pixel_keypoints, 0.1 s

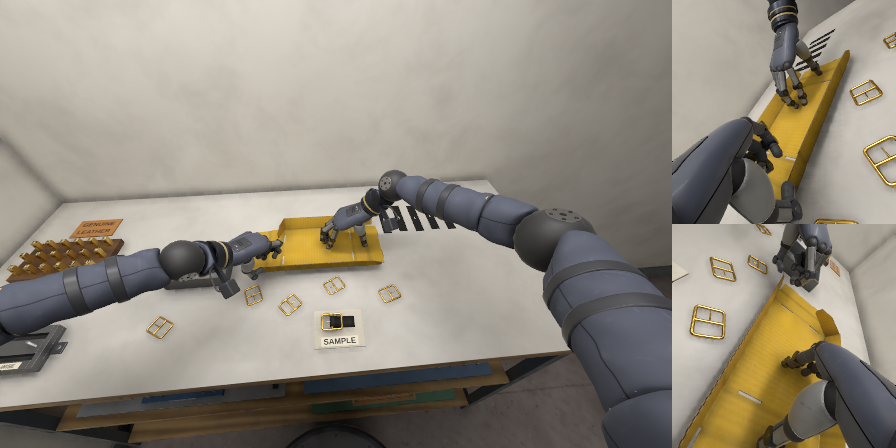R 30 56 738, 0 68 73, -100 0 0, 92, tips 14 -4 125, 22 98 127, 4 108 124, -13 102 122, -28 101 104. L -169 103 662, 16 53 83, -63 71 -33, 18, tips 17 -24 107, 17 -70 108, 6 -43 74, -10 -40 66, -21 -39 60. Base. Head 0 46. Camera 581, 0 -70 -72

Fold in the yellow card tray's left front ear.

R512494534528537526495538529t502521502i498493501m500491502r500500500l500499500 L416525555429567544441548547t500500500i500500500m500500500r500500500l500500500 B500500500
